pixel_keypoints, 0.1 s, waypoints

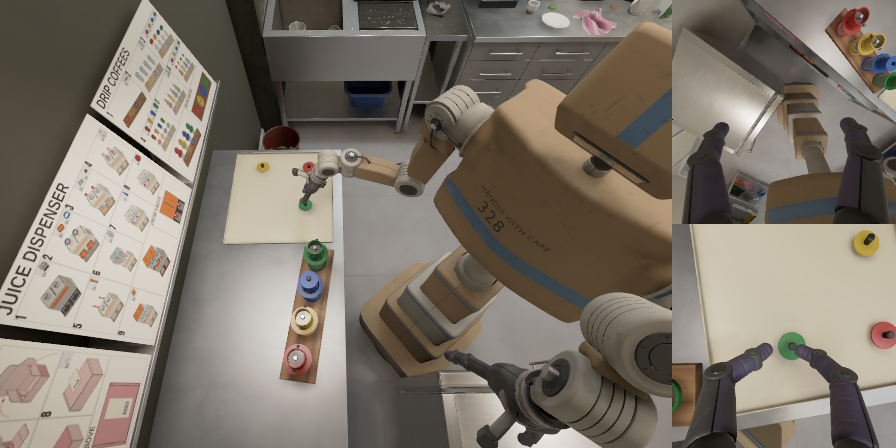R -124 -110 1210, -42 35 84, 19 -87 46, 25, tips 0 -21 146, 0 21 147. L 240 274 506, 0 46 89, -62 -70 37, 126, tips 0 75 146, 0 -74 147. Base. Camera 1134, 0 -46 -89

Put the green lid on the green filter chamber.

R479438539467465538469454534t500501500i500500500 L688757500 B500500500
